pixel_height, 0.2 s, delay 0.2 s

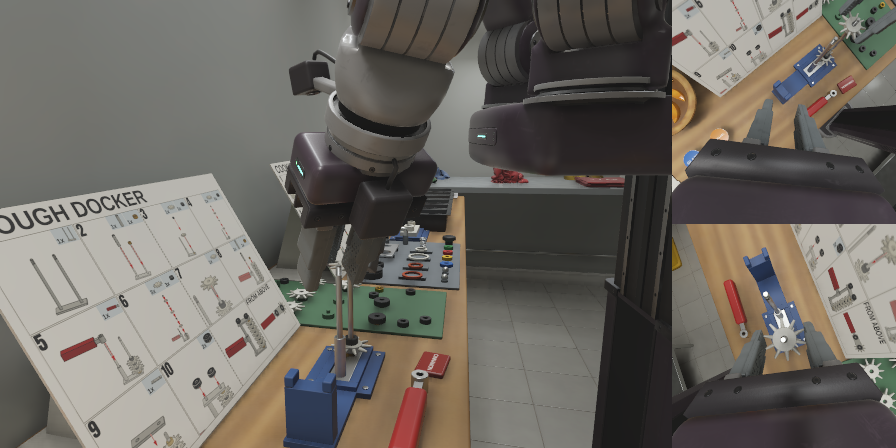R 15 171 608, -25 85 -47, -89 0 46, 54. L -5 113 378, -23 84 49, 91 1 42, 32. Base. Camera 326, 0 19 98, 100 2 0

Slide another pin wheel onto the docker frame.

R349262150500500500488 L331266213 B500500500
